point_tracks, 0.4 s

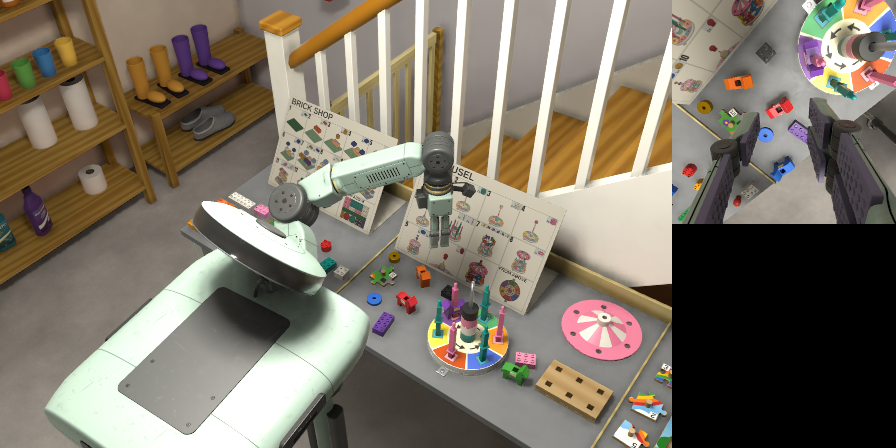R 242 22 1691, 9 72 69, 9 68 -73, 41. Base. Camera 1448, -6 -74 -67
0: (436.7, 194.8, 1.608)
1: (433.6, 223.4, 1.713)
2: (438.5, 241.2, 1.669)
base: (0.000, 0.000, 0.000)

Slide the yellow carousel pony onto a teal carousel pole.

0: (405.0, 186.0, 1.683)
1: (405.2, 214.0, 1.787)
2: (405.6, 231.0, 1.743)
